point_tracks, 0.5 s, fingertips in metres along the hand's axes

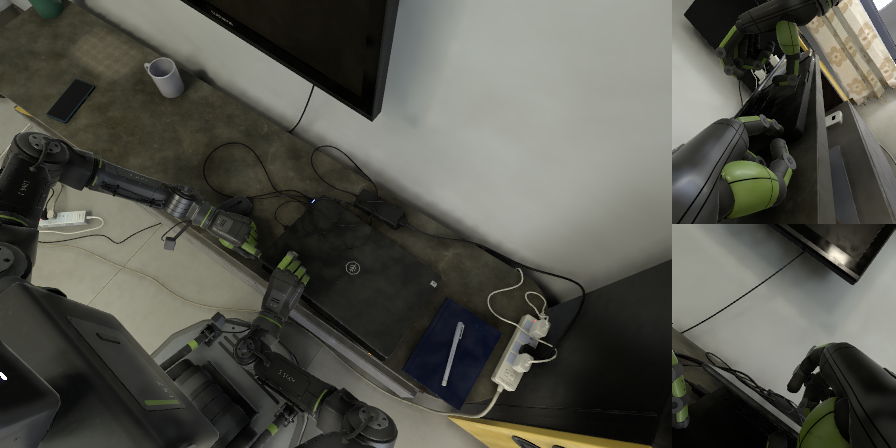R -101 102 993, 30 -38 88, 27 -85 -45, 25, tips 17 20 106, 17 74 108, 6 44 74, -10 40 66, -21 39 59. L -220 73 1093, 41 51 76, -83 -15 54, 0, tips 33 -78 95, 29 -116 118, 5 -40 64, -10 -38 58, -22 -37 55. Camera 1029, 0 -38 -93
0: (270.8, 292.1, 0.887)
1: (290.6, 273.3, 1.003)
2: (294.7, 258.3, 0.983)
3 thumb: (0.017, 0.020, 0.106)
4 index: (0.017, 0.074, 0.108)
5 middle: (0.006, 0.044, 0.074)
6 ring: (-0.010, 0.040, 0.066)
7 little: (-0.021, 0.039, 0.059)
10: (223.5, 227.8, 1.002)
11: (248.6, 249.9, 1.099)
12: (254.0, 251.3, 1.088)
13 thumb: (0.033, -0.078, 0.095)
14 index: (0.029, -0.116, 0.118)
15 middle: (0.005, -0.040, 0.064)
16 ring: (-0.010, -0.038, 0.058)
17 little: (-0.022, -0.037, 0.055)

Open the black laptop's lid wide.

0: (270.5, 287.8, 0.868)
1: (291.5, 267.4, 0.981)
2: (295.0, 255.4, 0.965)
3 thumb: (0.017, 0.019, 0.107)
4 index: (0.017, 0.074, 0.107)
10: (223.6, 229.8, 1.011)
11: (247.5, 251.0, 1.109)
12: (253.0, 252.5, 1.099)
14 index: (0.029, -0.102, 0.124)
15 middle: (0.005, -0.040, 0.065)
17 little: (-0.021, -0.037, 0.055)
